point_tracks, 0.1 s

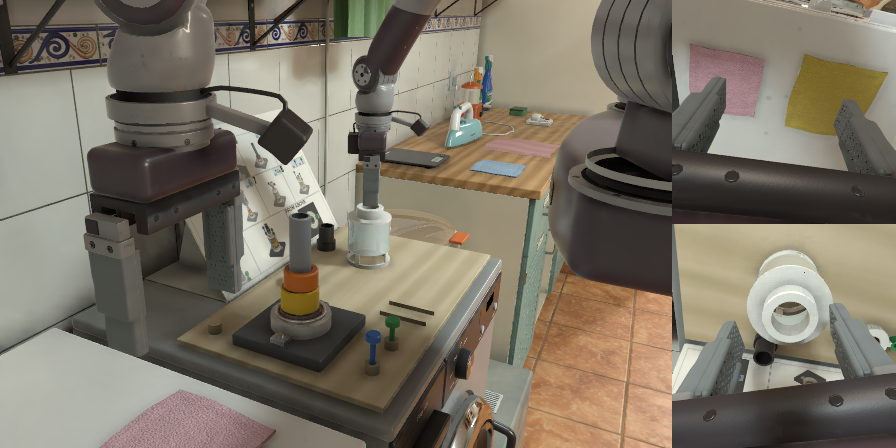R 68 -60 1129, -1 94 35, -9 35 -93, 75. L -115 58 436, -1 94 35, -46 30 -83, 94. Base. Camera 1339, 2 -94 -35
0: (372.2, 129.6, 1.087)
1: (371.1, 184.6, 1.173)
2: (369.6, 199.3, 1.085)
10: (165.2, 141.1, 0.394)
11: (120.4, 336.7, 0.388)
12: (226.7, 272.1, 0.483)
base: (0.000, 0.000, 0.000)

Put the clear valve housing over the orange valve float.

0: (370.7, 137.2, 1.089)
1: (369.7, 191.6, 1.175)
2: (368.1, 206.8, 1.087)
10: (165.3, 141.2, 0.394)
11: (120.4, 336.7, 0.388)
12: (226.7, 272.1, 0.483)
